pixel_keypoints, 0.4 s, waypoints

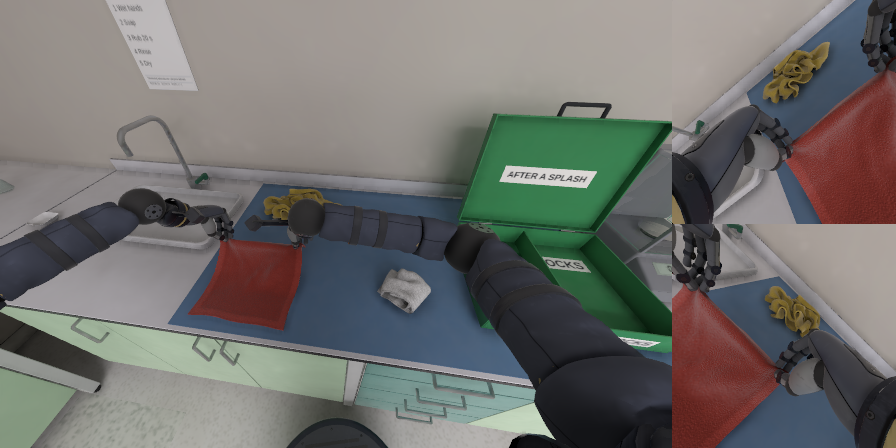R -112 55 629, -12 71 69, -18 -70 69, 2, tips 17 41 123, 21 58 125, 4 57 125, -13 52 121, -27 54 110. L -319 37 649, 12 72 68, -30 68 -67, 0, tips 16 -42 123, 21 -57 125, 4 -56 125, -12 -51 122, -28 -53 109. Base. Head -6 43. Camera 1477, 0 -73 -68

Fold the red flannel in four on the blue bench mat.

R466451337466511372466504365t500511496i499492497m500496498r500501500l500501500 L363435361385499373390492377t501488496i499510497m500503499r500499500l500499500 B500500500 E499500
